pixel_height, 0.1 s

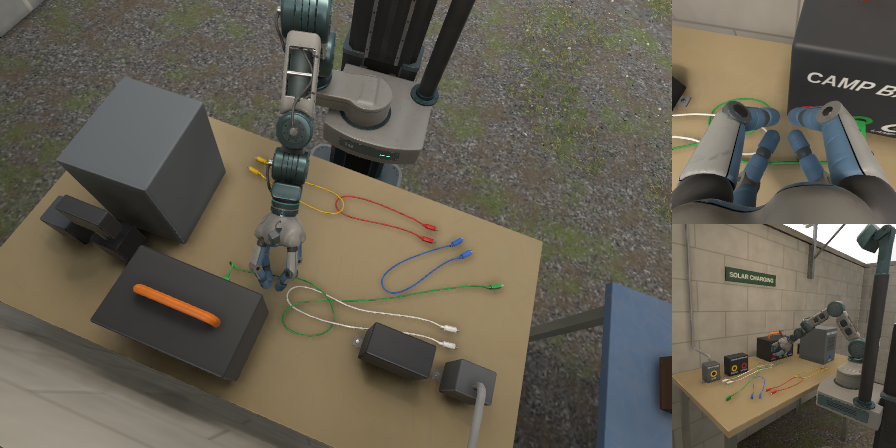R -67 825 240, -12 66 -74, -63 53 57, 22, tips 0 -20 158, 20 0 158, 0 21 158, -21 0 158. Base. Camera 922, 8 90 42, 100 -9 0

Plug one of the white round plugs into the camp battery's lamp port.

R298284091501481497500t500500500i500500500m500500500r499500500 B500500500
